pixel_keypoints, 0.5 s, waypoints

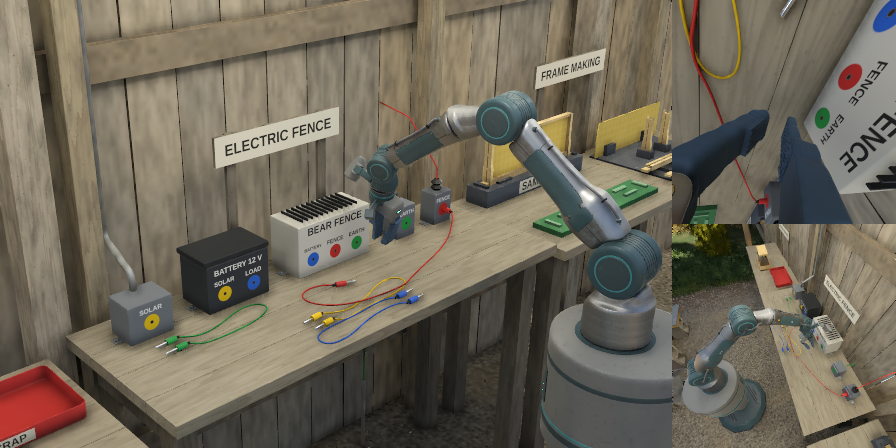R 116 28 2445, -3 72 69, -70 -51 50, 20. Base. Camera 1111, 0 -92 -40

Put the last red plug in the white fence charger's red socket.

R497521451505572456502553458 B500500500
